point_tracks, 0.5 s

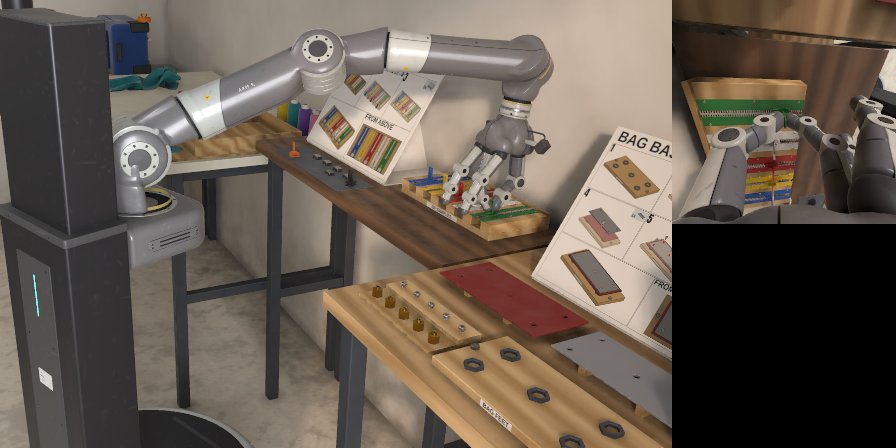R 315 -46 1495, -18 94 30, -86 0 -51, 0, tips 0 -10 175, 30 95 177, 0 9 178, -30 94 176. Camera 1406, 5 -93 -37
0: (505.6, 142.1, 1.460)
1: (494.8, 200.1, 1.500)
2: (487.4, 199.9, 1.490)
3: (0.000, -0.010, 0.175)
4: (0.030, 0.095, 0.177)
5: (0.000, 0.009, 0.178)
6: (-0.030, 0.094, 0.176)

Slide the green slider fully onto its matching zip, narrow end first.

0: (510.8, 141.2, 1.465)
1: (500.2, 198.9, 1.506)
2: (492.6, 198.7, 1.496)
3: (0.000, 0.004, 0.168)
4: (0.030, 0.094, 0.177)
5: (0.000, -0.018, 0.163)
